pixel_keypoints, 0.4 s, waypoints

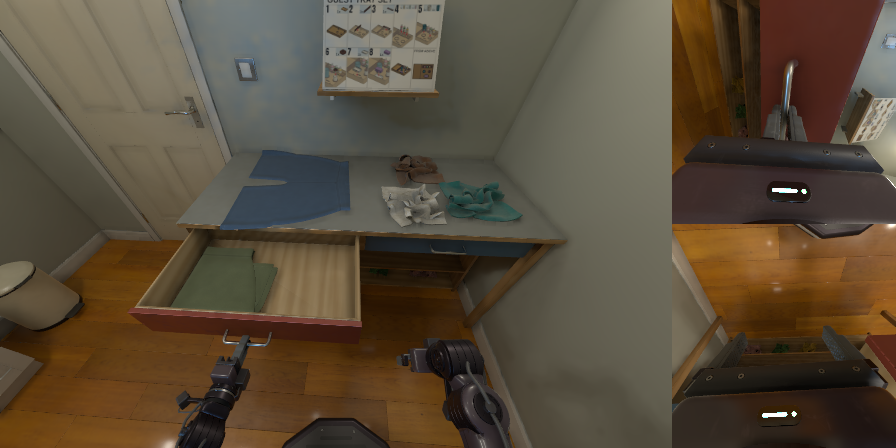R 231 367 601, 0 53 85, -100 0 0, 110. L -258 336 637, 6 -47 88, 2 -88 -47, 10. Base. Head 0 43. Camera 1375, 0 -73 -68

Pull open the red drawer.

R602702498609702499560702499 L385759474407682482408688475 B500500500
